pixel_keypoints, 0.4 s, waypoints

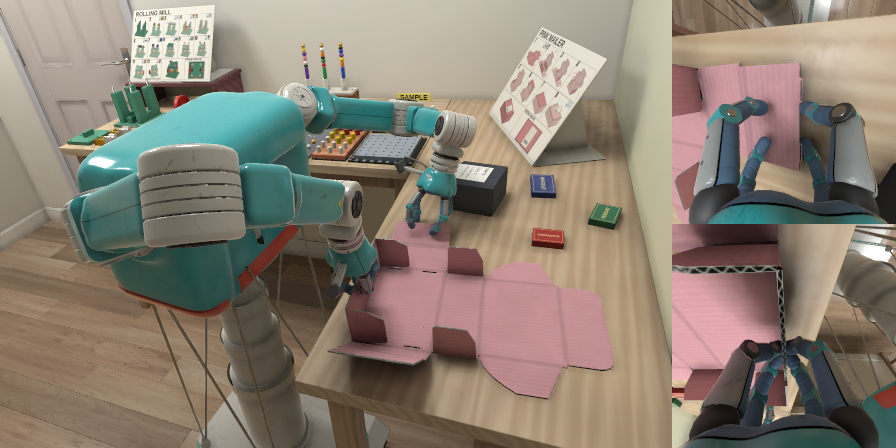R 45 112 872, 21 67 71, -46 -57 68, 1, tips 0 -7 122, 7 0 121, 0 8 122, -7 0 122. L 197 0 1072, -23 92 33, -40 -40 82, 50, tips 0 31 123, 32 0 124, 0 -32 123, -33 0 123. Base. Camera 609, -11 -84 -52

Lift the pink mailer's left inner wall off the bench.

R511536508527603509522594504t500521485i471500476m500470475r531500474 L594412487576487479591499479t500501500i500500500m500499500r501500500 B500500500
